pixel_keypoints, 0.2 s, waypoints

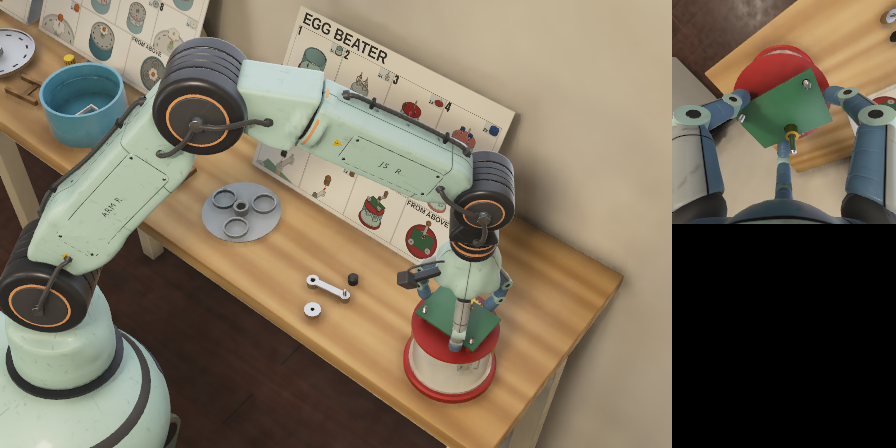R 173 125 1261, -2 65 76, 17 -74 65, 87, tips 0 -51 147, 50 28 147, -41 23 146. Base. Camera 1170, 0 -65 -76

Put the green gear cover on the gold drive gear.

R632552500618685496624580504t500490500i507504500m488507500 B500500500
